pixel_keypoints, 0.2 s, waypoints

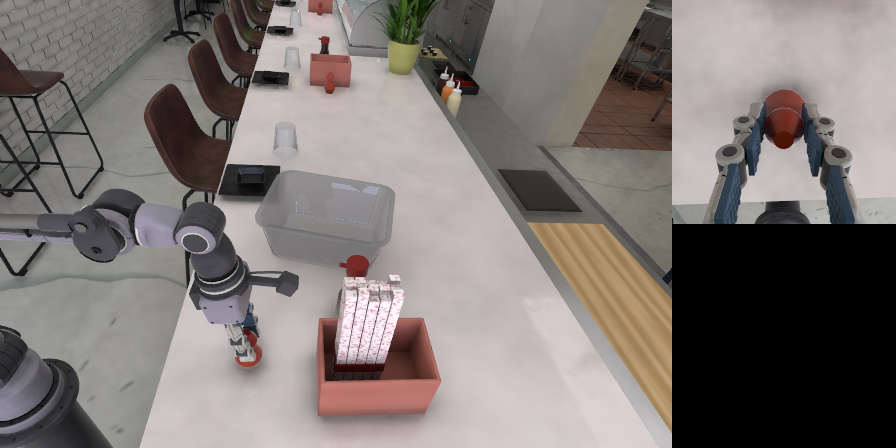R -139 185 605, 9 76 65, -1 65 -76, 31. Camera 1670, 8 -76 -64

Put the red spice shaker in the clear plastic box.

R392598499415653494410688505
